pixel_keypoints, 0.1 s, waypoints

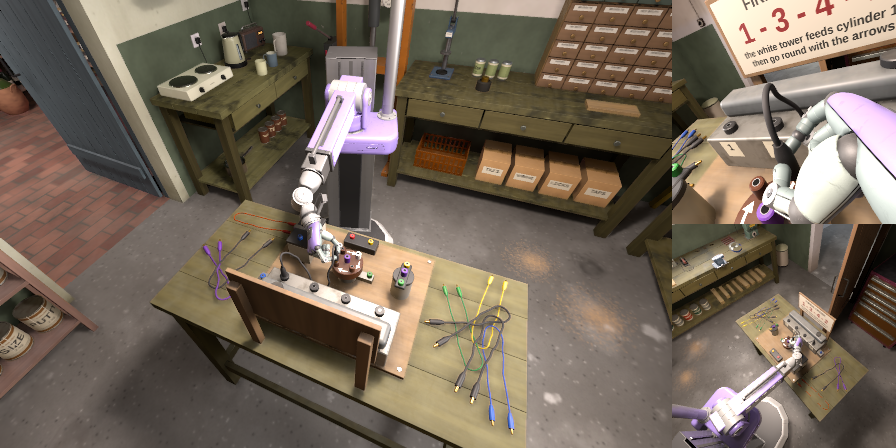R 9 104 973, 80 60 11, -39 65 -65, 0, tips 18 35 103, 19 61 105, 7 33 70, -8 28 64, -17 31 56. Base. Camera 1762, -2 -69 -72

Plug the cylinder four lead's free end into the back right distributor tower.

R471515504503545504501552503t500505497i501494497m500499501r500500499l501500502 B500500500
